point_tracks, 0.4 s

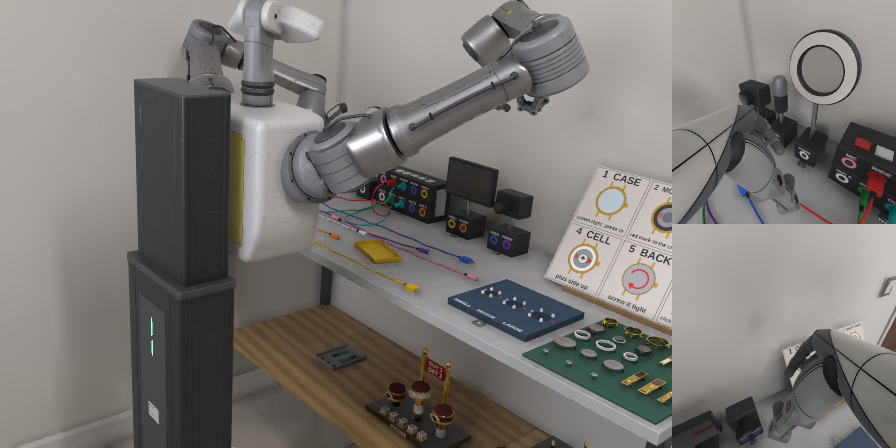R 416 -259 1654, 1 59 81, 99 9 -8, 22, tips 15 24 122, 17 77 124, 7 47 80, -11 44 71. L 29 -195 2186, 46 83 32, 6 33 -94, 16, tips 16 -28 122, 17 -74 123, 7 -47 80, -11 -43 71. Base. Camera 655, 6 -95 -32
0: (528.2, 69.5, 1.557)
1: (508.2, 108.8, 1.655)
2: (526.8, 110.2, 1.652)
3: (0.015, 0.024, 0.122)
4: (0.017, 0.077, 0.124)
5: (0.007, 0.047, 0.080)
6: (-0.011, 0.044, 0.071)
10: (326.0, 123.7, 2.148)
11: (344.9, 160.0, 2.169)
12: (344.1, 157.0, 2.204)
13: (0.016, -0.028, 0.122)
14: (0.017, -0.074, 0.123)
15: (0.007, -0.047, 0.080)
16: (-0.011, -0.043, 0.071)
base: (0.000, 0.000, 0.000)

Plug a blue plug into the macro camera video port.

0: (528.4, 69.7, 1.556)
1: (508.3, 108.9, 1.655)
2: (527.0, 110.3, 1.652)
3: (0.015, 0.023, 0.122)
5: (0.006, 0.047, 0.079)
10: (343.8, 130.7, 2.094)
11: (361.6, 168.9, 2.095)
12: (364.2, 166.0, 2.129)
14: (0.018, -0.074, 0.123)
15: (0.006, -0.047, 0.080)
